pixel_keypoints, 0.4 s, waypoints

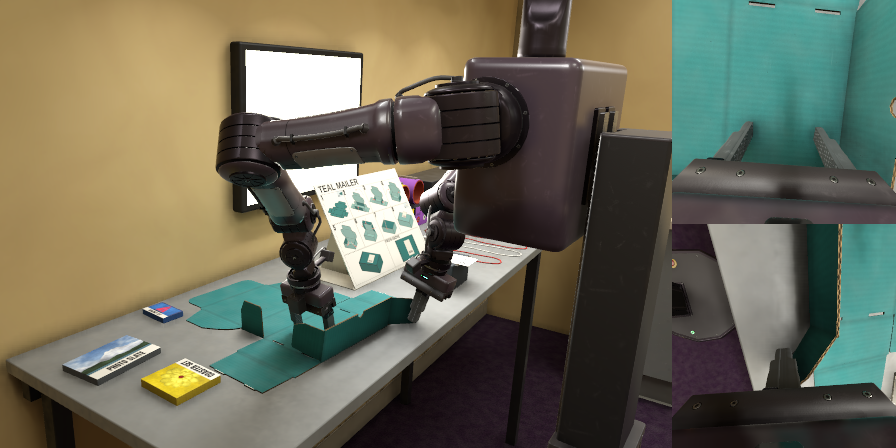R 179 209 1287, -28 90 33, -75 -42 52, 0. L -47 233 1220, 13 89 44, 78 18 -60, 80. Base. Camera 1474, 3 -97 -25

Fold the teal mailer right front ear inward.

R575558542564628539557623539 L469594502497675500460652503
